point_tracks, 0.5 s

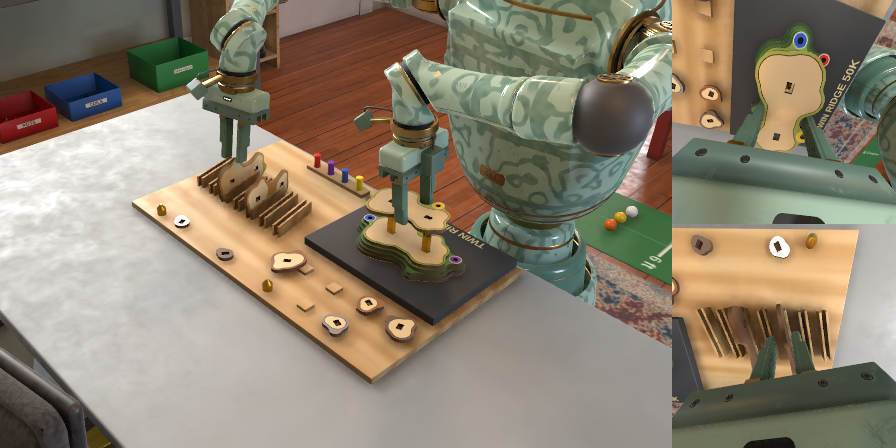R -182 -127 1346, -10 88 47, -85 -32 42, 22. L 122 -26 1180, 5 83 56, 69 -43 58, 53. Base. Camera 755, 3 -83 -56
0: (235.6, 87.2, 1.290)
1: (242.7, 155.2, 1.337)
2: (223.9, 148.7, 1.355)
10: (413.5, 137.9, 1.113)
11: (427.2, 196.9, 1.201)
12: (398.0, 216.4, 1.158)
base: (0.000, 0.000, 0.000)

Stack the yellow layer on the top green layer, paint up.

0: (235.5, 104.5, 1.307)
1: (242.5, 171.1, 1.354)
2: (224.0, 164.5, 1.372)
10: (413.6, 144.0, 1.118)
11: (419.5, 207.5, 1.195)
12: (406.2, 216.4, 1.175)
